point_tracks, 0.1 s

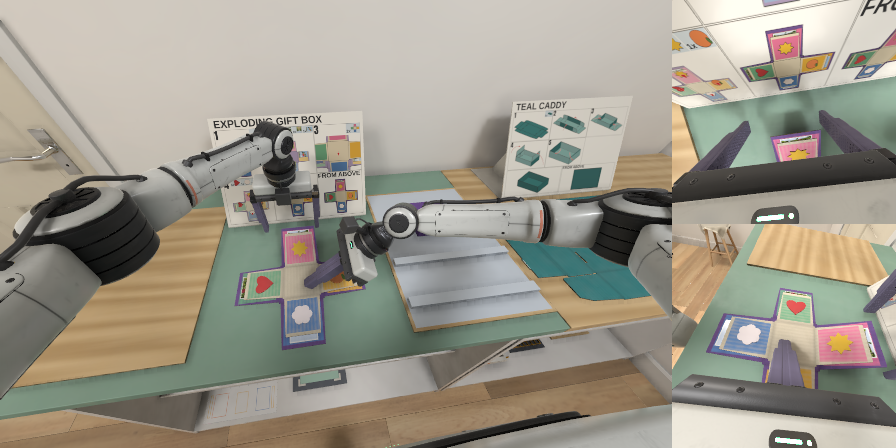R -59 137 551, -71 56 44, -13 -71 69, 0. L -124 1 654, -1 63 78, 99 -9 9, 128. Base. Head -10 45. Camera 506, 0 -71 -71
0: (347.1, 255.8, 0.498)
1: (310.3, 284.9, 0.544)
2: (309.8, 277.5, 0.557)
10: (283.8, 191.9, 0.561)
11: (317.0, 221.0, 0.661)
12: (263.7, 225.9, 0.648)
base: (0.000, 0.000, 0.000)
head: (-0.175, 0.786)

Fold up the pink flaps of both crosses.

0: (346.8, 257.1, 0.501)
1: (310.6, 286.2, 0.547)
2: (310.1, 278.7, 0.561)
10: (269.0, 195.7, 0.569)
11: (303.9, 223.2, 0.670)
12: (251.1, 228.2, 0.656)
